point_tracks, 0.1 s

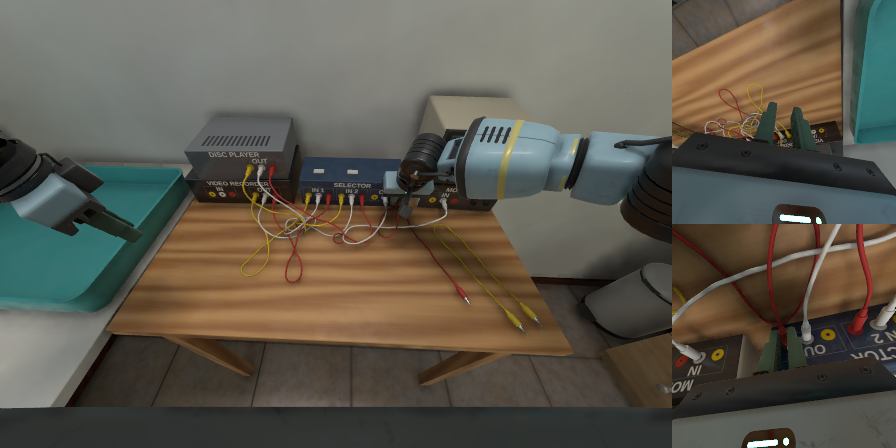R 172 -66 634, 1 30 96, -100 -3 2, 11. L -336 9 359, 15 48 86, -82 -43 38, 21. Base. Head 0 49. Camera 480, 0 -66 -75
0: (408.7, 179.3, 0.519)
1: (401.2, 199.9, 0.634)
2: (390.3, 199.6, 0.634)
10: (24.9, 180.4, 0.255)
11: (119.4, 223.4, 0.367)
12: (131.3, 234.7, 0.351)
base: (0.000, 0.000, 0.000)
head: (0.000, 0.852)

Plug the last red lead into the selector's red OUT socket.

0: (408.5, 179.8, 0.518)
1: (402.7, 200.4, 0.632)
2: (388.3, 200.0, 0.633)
10: (24.5, 180.6, 0.255)
11: (119.2, 223.5, 0.367)
12: (131.1, 234.9, 0.351)
